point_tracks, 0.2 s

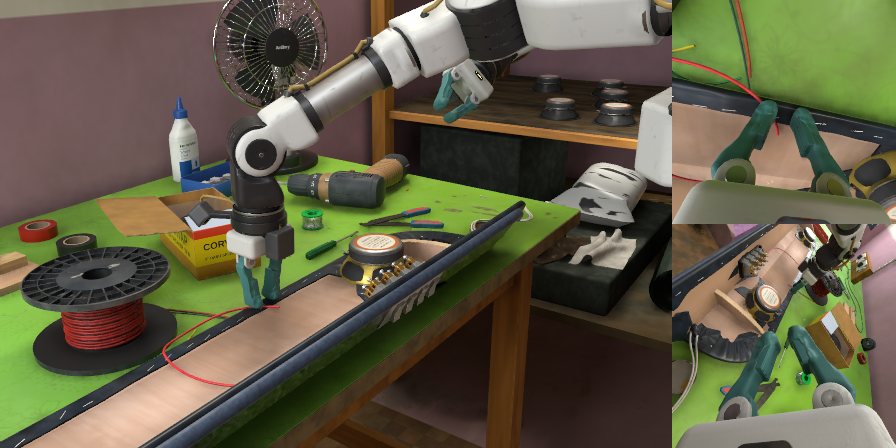R 172 -178 1081, -51 65 -57, -66 -72 -23, 9. L -95 88 902, 0 93 37, 62 -29 73, 14. Camera 423, -3 -94 -35
0: (477.6, 67.0, 1.149)
1: (452.5, 114.6, 1.085)
2: (440.9, 100.4, 1.078)
10: (257.4, 203.9, 0.858)
11: (270.3, 286.9, 0.915)
12: (251.7, 296.4, 0.890)

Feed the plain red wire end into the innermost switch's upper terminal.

0: (477.5, 66.9, 1.149)
1: (452.6, 114.7, 1.085)
2: (440.8, 100.3, 1.078)
10: (254.3, 205.7, 0.855)
11: (267.5, 288.8, 0.911)
12: (248.9, 298.5, 0.886)
